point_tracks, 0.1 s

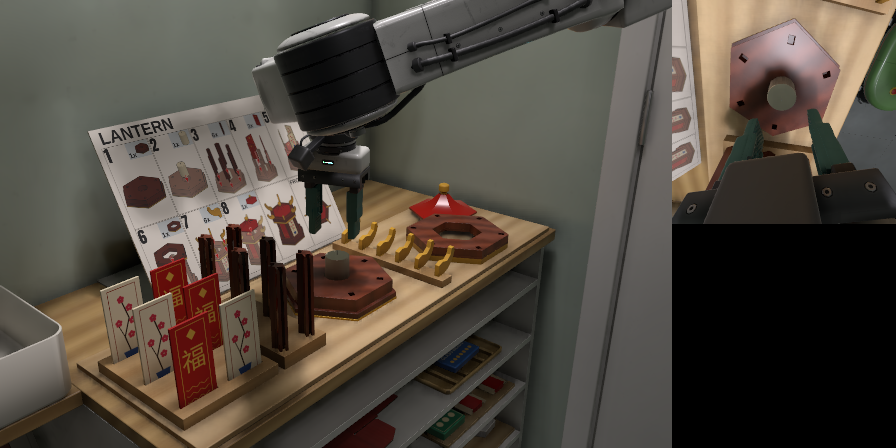R -2 3 1046, 0 92 38, 94 13 -31, 50. Base. Camera 527, -1 -93 -38
0: (333.0, 148.2, 1.000)
1: (311.5, 222.2, 1.057)
2: (355.6, 228.2, 1.035)
base: (0.000, 0.000, 0.000)

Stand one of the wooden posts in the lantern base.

0: (325.6, 135.2, 0.959)
1: (309.2, 215.7, 1.006)
2: (344.0, 216.3, 1.003)
